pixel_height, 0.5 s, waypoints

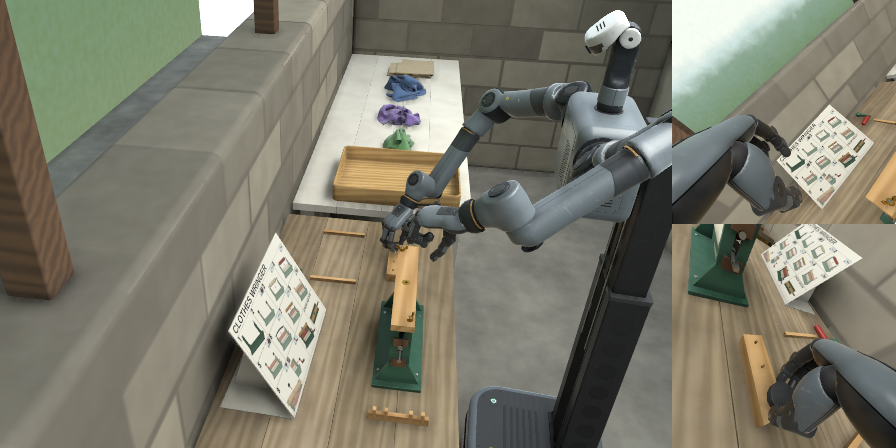R 228 1161 1722, 1 100 0, -81 1 -59, 29, tips 17 24 123, 26 70 124, 6 69 124, -13 40 62. L 194 714 1050, -25 96 13, 85 28 -44, 26, tips 16 -18 124, 26 -75 125, 6 -44 75, -13 -40 67. Base. Camera 1225, 1 53 85, 100 -2 0

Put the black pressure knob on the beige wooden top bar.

R395238084500500500485t503527491i499485496m500486495r500501497 L421246511500500500499t500500500i500500500m500500500r500500500 B500500500
